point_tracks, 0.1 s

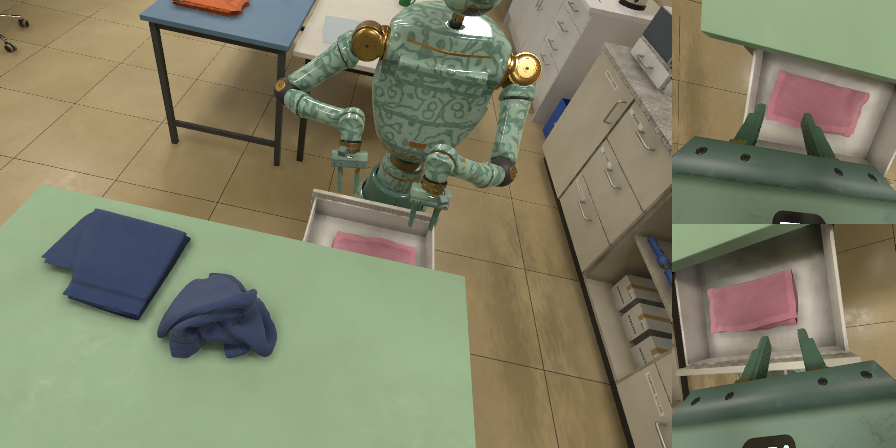R 38 -115 1333, -5 94 33, -100 -7 5, 38. L 256 0 1241, -16 83 54, -98 -20 2, 51. Base. Camera 1756, 14 -66 -74
0: (349.1, 150.4, 1.293)
1: (355.6, 188.2, 1.332)
2: (337.6, 186.9, 1.334)
10: (431.2, 188.0, 1.177)
11: (408.5, 220.5, 1.242)
12: (431.5, 225.2, 1.241)
base: (0.000, 0.000, 0.000)

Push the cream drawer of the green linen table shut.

0: (347.6, 147.7, 1.328)
1: (353.6, 184.9, 1.359)
2: (338.7, 184.2, 1.361)
